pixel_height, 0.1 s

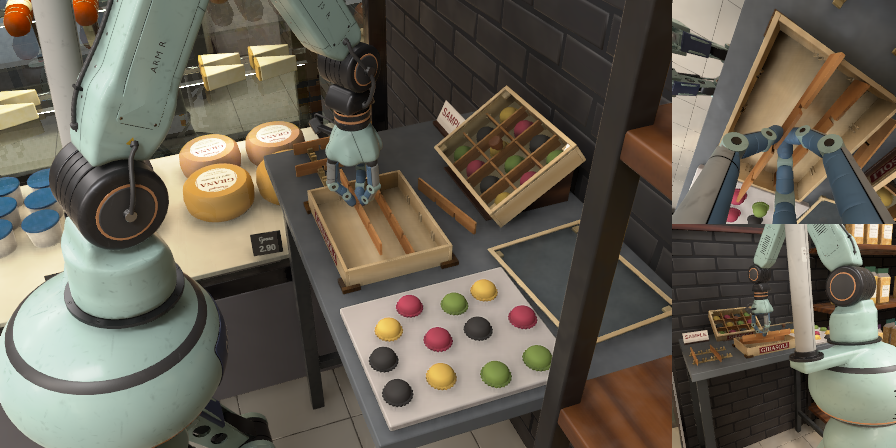R -7 671 936, 0 100 -1, 96 0 28, 0, tips 0 -9 146, 5 5 145, -5 5 146. Base. Camera 732, -4 61 79, 100 7 0

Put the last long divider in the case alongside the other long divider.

R355198060495499499530t500527483i472483476m528482474 B500500500
